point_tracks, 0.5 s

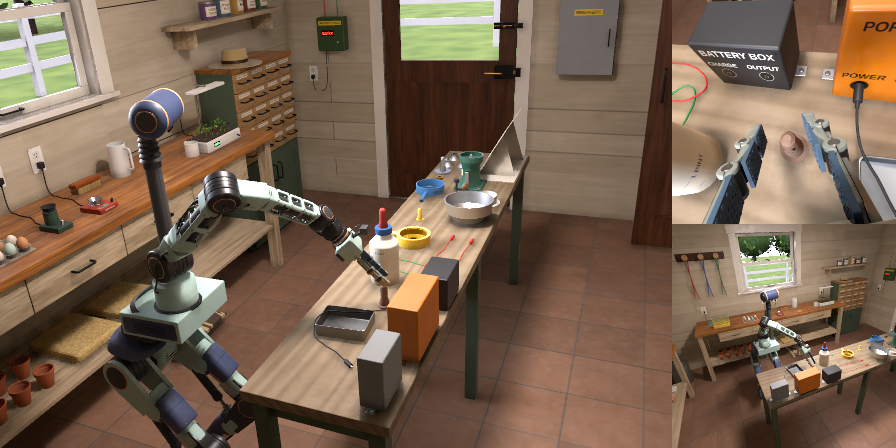R 146 166 2001, 69 66 30, 0 41 -91, 46. Base. Camera 1078, -7 -91 -40
0: (355.2, 250.9, 1.966)
1: (380.1, 270.2, 2.031)
2: (381.5, 280.2, 1.971)
base: (0.000, 0.000, 0.000)

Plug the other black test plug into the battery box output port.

0: (354.6, 250.0, 1.956)
1: (379.6, 269.6, 2.022)
2: (381.0, 279.6, 1.961)
